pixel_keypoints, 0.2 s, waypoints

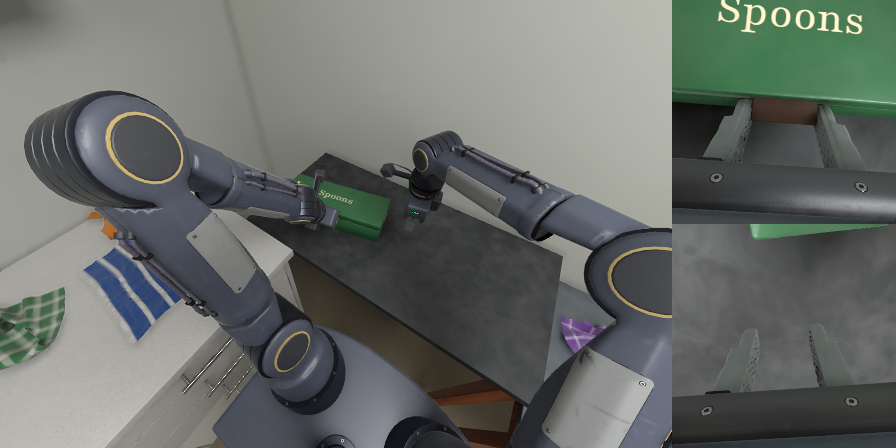R 198 -13 640, 5 53 85, 38 -80 47, 40. L -30 -21 728, 21 9 97, 93 30 -23, 50. Base. Camera 629, 0 -61 -79

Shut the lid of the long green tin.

R585447500571505501576478500 L477482506499495506480486503 B500500500
